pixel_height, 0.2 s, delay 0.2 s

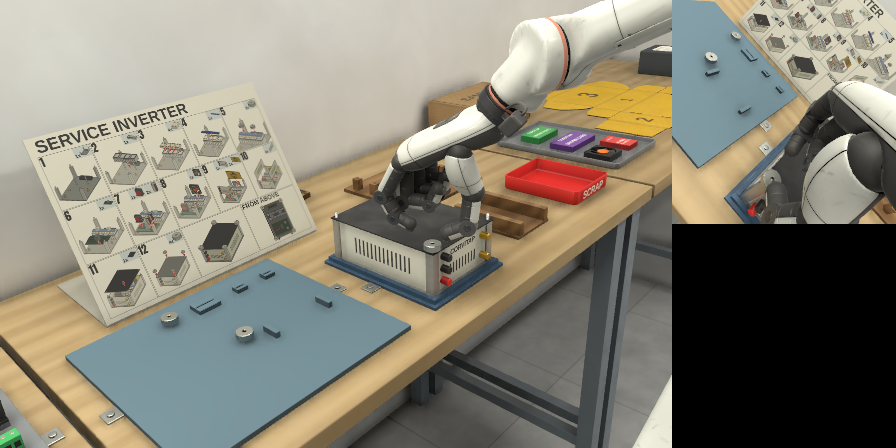R 103 410 831, -5 100 2, -90 -5 43, 17, tips 25 40 160, 24 96 156, 9 62 104, -14 57 93, -30 56 84. Base. Camera 512, -3 42 91, 100 7 0

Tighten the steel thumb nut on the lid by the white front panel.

R431243087499500498497t500501494i500495500m500500502r500500502l501500501
